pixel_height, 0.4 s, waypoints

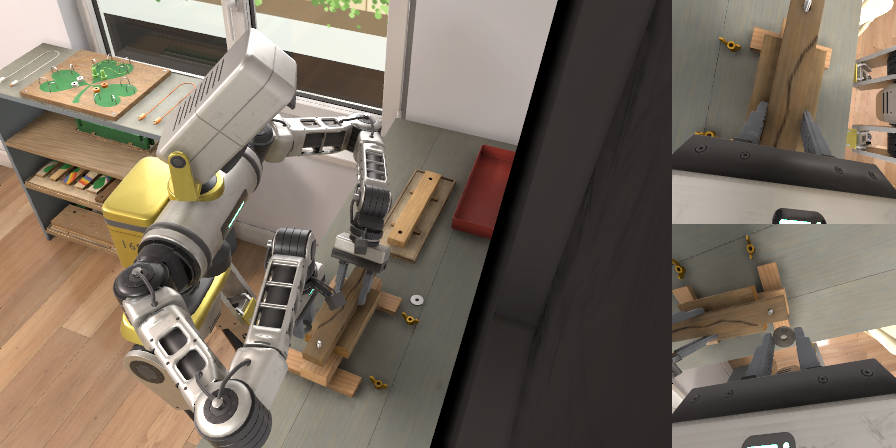R -61 924 691, 4 100 1, -42 3 -91, 29. L 30 1015 836, -23 85 -48, -90 0 43, 45. Base. Camera 1115, 0 69 72, 100 0 0

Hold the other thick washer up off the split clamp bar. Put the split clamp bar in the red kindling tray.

R302323191500500500471 L352277151500489500490 B500500500
